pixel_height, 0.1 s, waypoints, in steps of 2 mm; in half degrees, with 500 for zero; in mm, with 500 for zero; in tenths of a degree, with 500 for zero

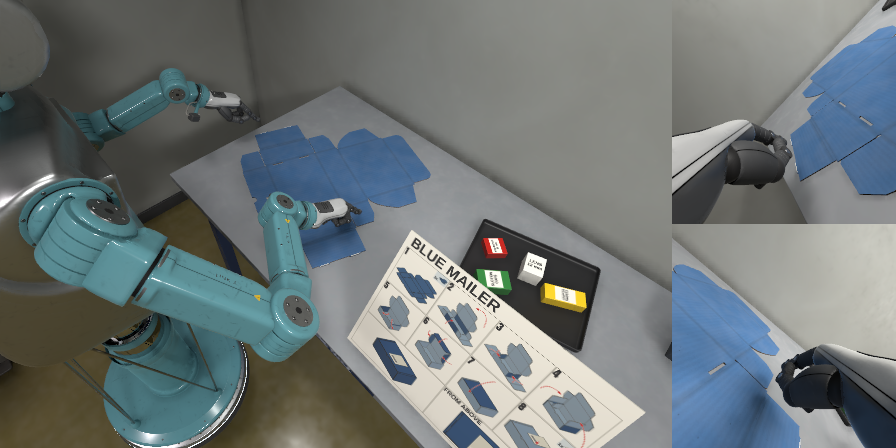R 23 802 624, 29 95 13, 86 -32 40, 0, tips 33 78 95, 28 107 124, 5 41 64. L -288 768 987, 17 98 9, -83 19 -52, 0, tips 33 -78 94, 28 -106 124, 5 -40 64. Base. Camera 1622, 1 79 62, 100 -1 0

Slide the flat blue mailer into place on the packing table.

R347237402503505495500t500500500i501504498m500499500 L262126416502504495500t500500500i500497498m500500500 B500500500
